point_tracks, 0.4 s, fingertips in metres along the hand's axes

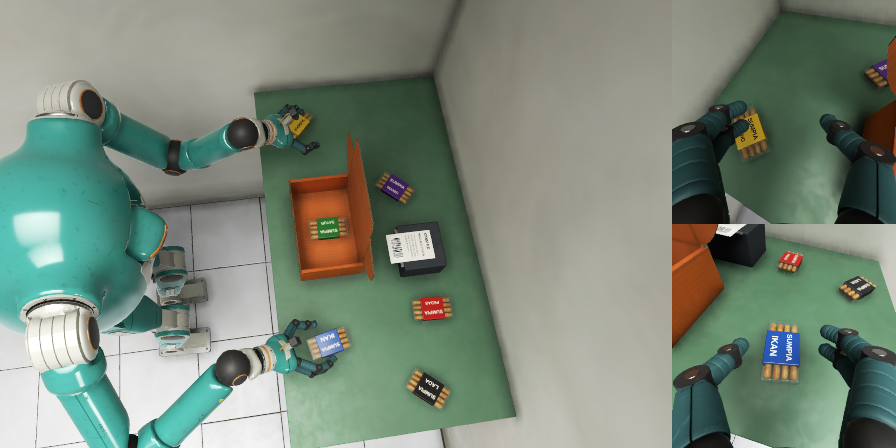R -38 282 1223, 75 -6 66, 43 81 -41, 79, tips 0 -49 146, 12 48 147, -12 48 147. L -80 -250 1369, 57 -19 80, 49 86 -15, 80, tips 0 49 145, 12 -48 147, -12 -48 147. Base. Camera 2116, 5 -34 -94
0: (277.3, 353.9, 1.144)
1: (310.5, 323.7, 1.243)
2: (327.9, 361.5, 1.203)
3 thumb: (0.000, -0.049, 0.146)
4 index: (0.012, 0.048, 0.147)
5 middle: (-0.012, 0.048, 0.147)
10: (274.9, 130.8, 1.273)
11: (314.1, 144.4, 1.362)
12: (295.7, 112.9, 1.376)
13 thumb: (0.000, 0.049, 0.145)
14 index: (0.012, -0.048, 0.147)
15 middle: (-0.012, -0.048, 0.147)
base: (0.000, 0.000, 0.000)

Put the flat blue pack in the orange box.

0: (286.5, 352.8, 1.189)
1: (318.3, 325.4, 1.286)
2: (333.9, 357.8, 1.250)
3 thumb: (0.000, -0.041, 0.146)
4 index: (0.012, 0.042, 0.147)
5 middle: (-0.012, 0.042, 0.147)
10: (274.9, 130.8, 1.273)
11: (314.2, 144.6, 1.361)
12: (295.7, 112.9, 1.376)
14 index: (0.012, -0.049, 0.147)
